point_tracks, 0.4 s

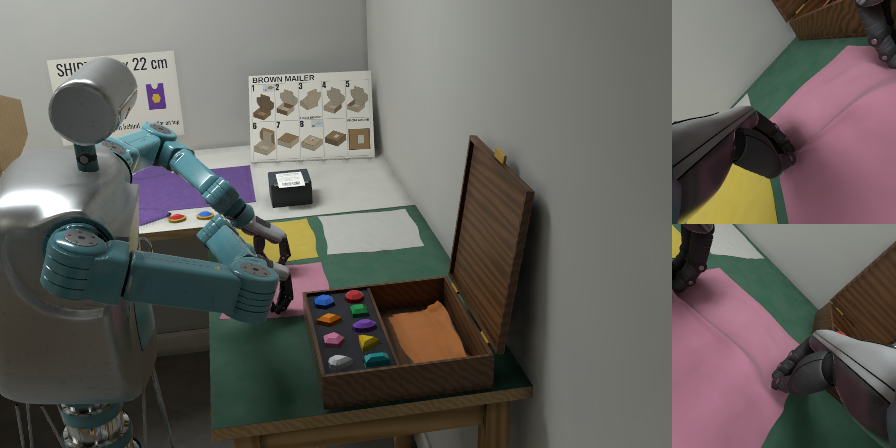R -135 183 1771, 6 91 41, 99 -10 8, 0, tips 15 42 125, 21 52 126, 4 51 126. L -154 107 1947, 6 91 41, -99 10 -7, 0, tips 17 -42 122, 21 -56 124, 4 -54 123. Base. Camera 899, -5 -91 -41
0: (269.6, 257.2, 1.721)
1: (270.1, 305.5, 1.770)
2: (279.0, 304.5, 1.772)
3: (0.015, 0.042, 0.125)
4: (0.021, 0.052, 0.126)
5: (0.004, 0.051, 0.126)
10: (267.4, 221.9, 1.898)
11: (268.0, 266.9, 1.946)
12: (276.2, 266.0, 1.947)
13: (0.017, -0.042, 0.122)
14: (0.021, -0.056, 0.124)
15: (0.004, -0.054, 0.123)
base: (0.000, 0.000, 0.000)

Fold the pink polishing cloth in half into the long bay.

0: (268.3, 254.9, 1.719)
1: (269.8, 303.4, 1.768)
2: (278.7, 302.3, 1.769)
3: (0.016, 0.048, 0.123)
4: (0.021, 0.047, 0.125)
5: (0.004, 0.049, 0.124)
10: (267.5, 222.5, 1.899)
11: (268.1, 267.4, 1.947)
12: (276.2, 266.6, 1.948)
13: (0.017, -0.054, 0.117)
14: (0.020, -0.047, 0.121)
15: (0.004, -0.053, 0.122)
